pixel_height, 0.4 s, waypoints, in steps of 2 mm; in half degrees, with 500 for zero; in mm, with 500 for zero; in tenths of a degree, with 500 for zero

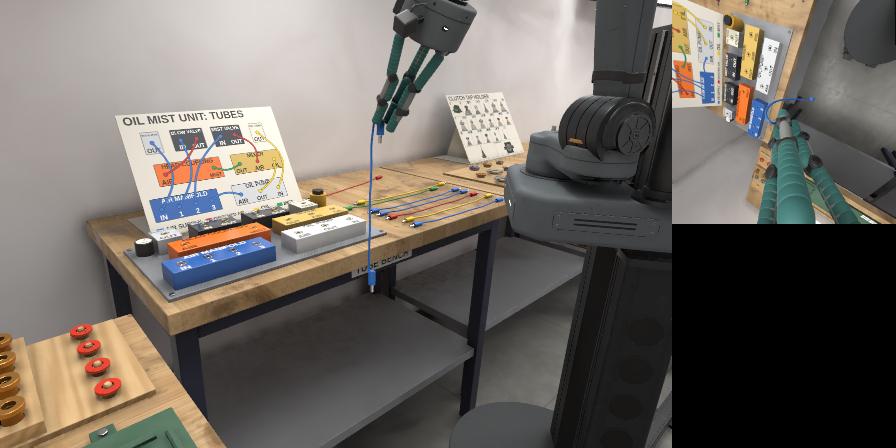R 85 77 752, -35 88 32, 93 30 20, 15. Base. Camera 1184, 0 33 94, 100 0 0

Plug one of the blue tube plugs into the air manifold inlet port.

R349168519506448495485
